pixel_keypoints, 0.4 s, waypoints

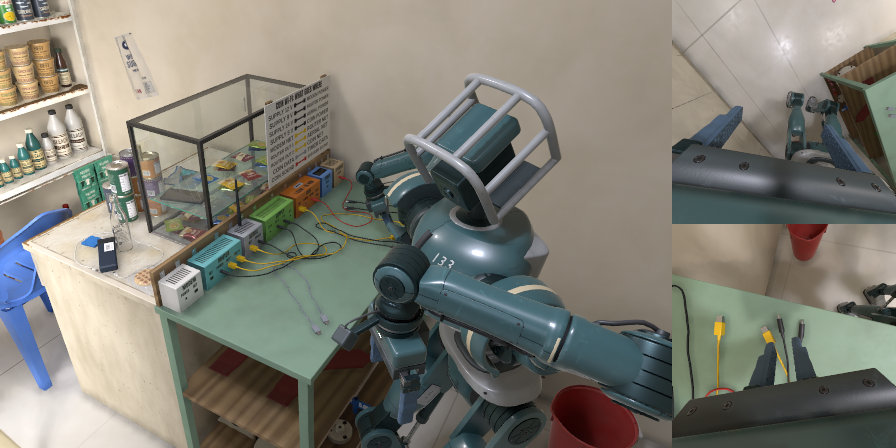R 183 3 1776, 41 79 47, -5 53 -85, 23. L 83 241 797, -2 85 53, -27 -52 81, 110. Base. Camera 1800, 2 -85 -53

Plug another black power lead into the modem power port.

R542457503555495503555505503 L559646500 B500500500
